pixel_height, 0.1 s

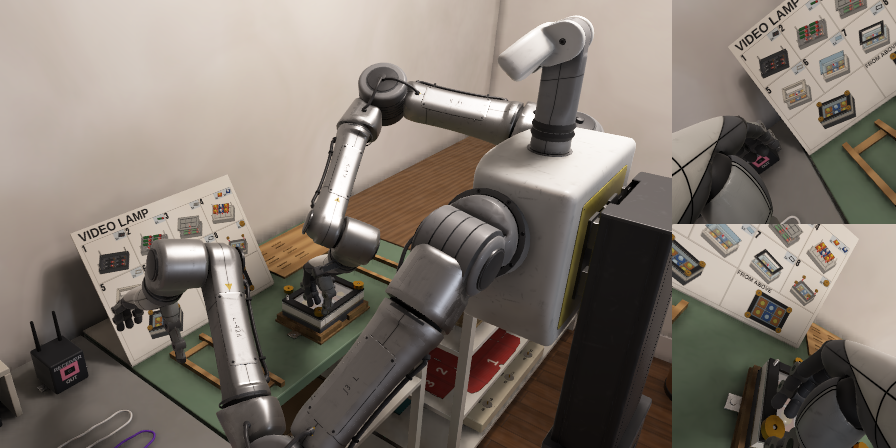R -31 741 1084, -1 100 2, -55 -2 83, 27, tips 15 29 134, 26 72 135, 7 72 135, -11 44 71. L -312 668 865, 0 100 0, 78 0 -63, 104, tips 7 24 126, 25 -126 126, 7 -126 127, -11 -127 123. Base. Camera 830, 0 45 89, 100 -1 0

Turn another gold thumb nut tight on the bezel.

R318303089500440500499t500501500m500499499r500500500 L158338162500500500500t500499500m500501500r500500500 B500500500
